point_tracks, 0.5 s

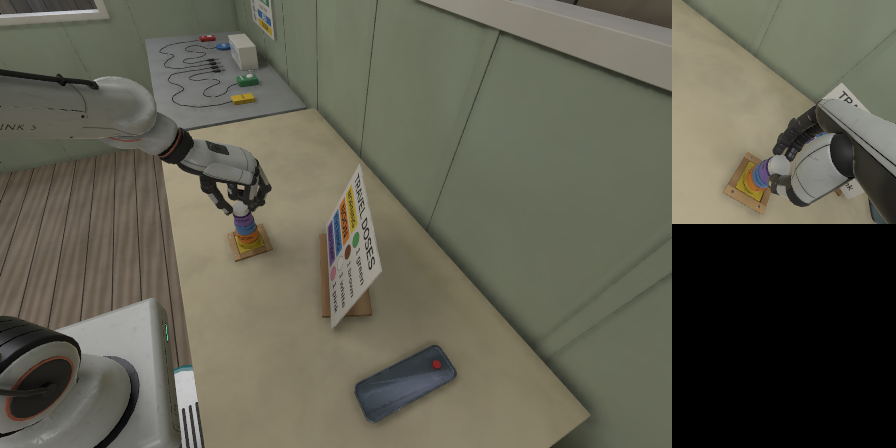R -224 -47 709, -4 68 73, 90 -30 33, 29, tips 20 40 177, 34 89 178, 8 92 178, -14 61 79, -31 59 72. Base. Camera 625, 4 -69 -72
0: (227.0, 159.7, 0.621)
1: (227.6, 205.8, 0.701)
2: (248.8, 199.9, 0.717)
3: (0.020, 0.040, 0.177)
4: (0.034, 0.089, 0.178)
5: (0.008, 0.092, 0.178)
6: (-0.014, 0.061, 0.079)
7: (-0.031, 0.059, 0.072)
base: (0.000, 0.000, 0.000)

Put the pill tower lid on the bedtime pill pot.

0: (228.4, 160.4, 0.624)
1: (233.8, 200.8, 0.716)
2: (245.5, 206.0, 0.706)
3: (0.023, 0.054, 0.174)
4: (0.033, 0.083, 0.176)
5: (0.008, 0.086, 0.176)
6: (-0.015, 0.061, 0.079)
7: (-0.031, 0.059, 0.073)
